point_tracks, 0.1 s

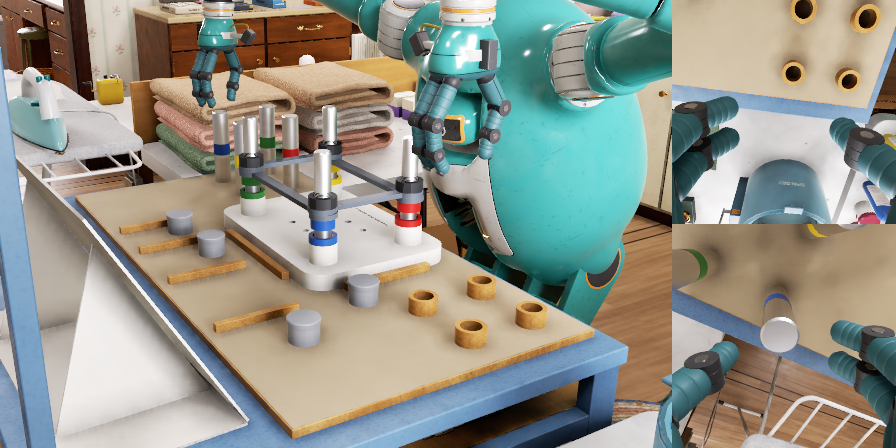R -224 -246 1602, -3 95 31, -48 25 -84, 60, tips 0 -39 145, 12 38 147, -12 38 147. L 143 -82 958, 1 93 36, 81 -21 54, 60, tips 0 39 145, 12 -38 147, -12 -38 147. Base. Camera 516, 0 -94 -35
0: (217.4, 30.9, 1.565)
1: (230.3, 92.4, 1.636)
2: (205.3, 97.5, 1.569)
3: (0.000, -0.039, 0.145)
4: (0.012, 0.038, 0.147)
5: (-0.012, 0.038, 0.147)
10: (464.9, 46.2, 0.915)
11: (485.0, 146.2, 0.980)
12: (433.8, 157.8, 0.936)
13: (0.000, 0.039, 0.145)
14: (0.012, -0.038, 0.147)
15: (-0.012, -0.038, 0.147)
base: (0.000, 0.000, 0.000)

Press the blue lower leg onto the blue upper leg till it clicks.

0: (218.5, 47.6, 1.577)
1: (230.3, 108.1, 1.644)
2: (207.8, 113.5, 1.583)
3: (0.000, -0.036, 0.145)
4: (0.012, 0.036, 0.147)
5: (-0.012, 0.035, 0.147)
10: (465.0, 46.3, 0.915)
11: (485.3, 146.2, 0.980)
12: (433.9, 158.0, 0.936)
13: (0.000, 0.040, 0.145)
